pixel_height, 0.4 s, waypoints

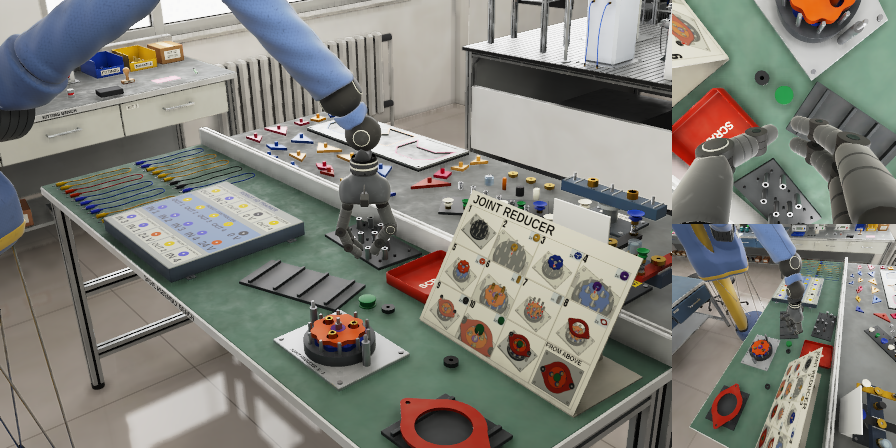R 24 777 1585, -1 100 -1, -100 -1 9, 15, tips 0 -19 177, 15 18 178, -15 19 178. Base. Camera 905, -2 41 91, 100 6 0

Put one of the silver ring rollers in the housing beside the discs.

R382222115500509497501t500500500i500500500m500500500 B500500500
